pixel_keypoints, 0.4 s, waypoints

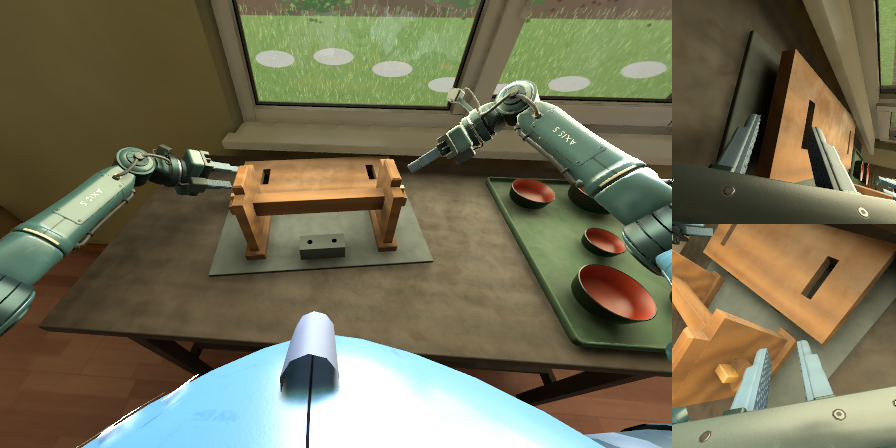R 187 -137 583, -69 40 60, 50 -34 80, 28. L -281 -123 669, 61 -5 79, 65 -55 -53, 49. Base. Camera 479, 0 -68 -73

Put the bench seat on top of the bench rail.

R622384591567408580579417596 L346422500 B500500500
